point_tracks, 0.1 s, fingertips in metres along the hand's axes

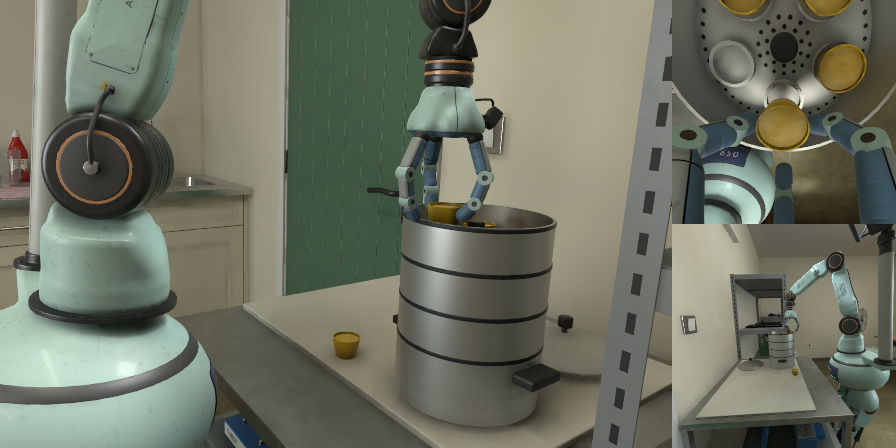R 132 -22 663, -3 98 19, 9 20 -98, 54, tips 0 -33 146, 25 17 148, -36 21 147. Base. Camera 394, 3 -98 -19
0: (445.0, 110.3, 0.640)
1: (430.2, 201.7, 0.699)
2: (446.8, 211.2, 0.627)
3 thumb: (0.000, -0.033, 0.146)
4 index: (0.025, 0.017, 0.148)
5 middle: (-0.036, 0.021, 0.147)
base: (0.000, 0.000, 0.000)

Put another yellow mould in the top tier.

0: (445.1, 112.0, 0.641)
1: (431.9, 204.0, 0.693)
2: (445.1, 211.6, 0.636)
3 thumb: (0.000, -0.031, 0.145)
4 index: (0.023, 0.014, 0.147)
5 middle: (-0.035, 0.021, 0.147)
